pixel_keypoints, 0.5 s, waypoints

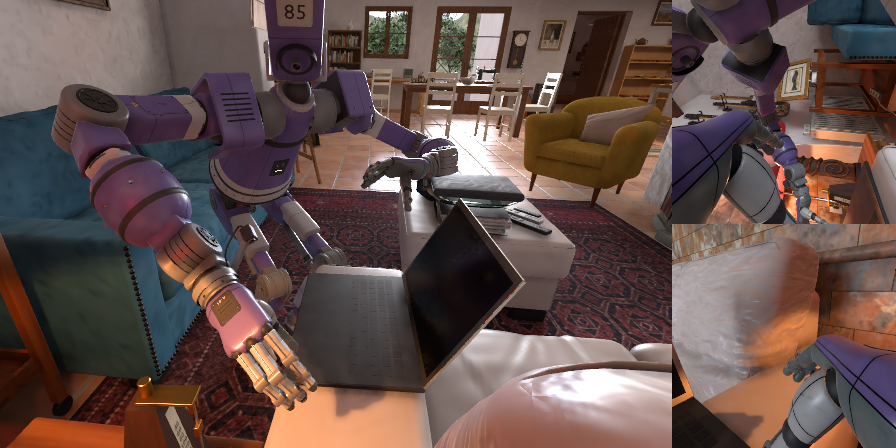R -53 188 477, 63 73 28, 27 13 -95, 94, tips 15 -8 124, 21 101 126, 4 101 125, -12 102 121. L 123 -69 848, -37 74 -56, 87 48 5, 96, tips 15 12 123, 21 -106 124, 4 -106 125, -12 -106 121. Camera 624, 1 -91 -41

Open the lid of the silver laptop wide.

R375506541433581531441618548t500501500i500500500m500499500r500499500 L563408500t500500500i500500500m500500500r500500500
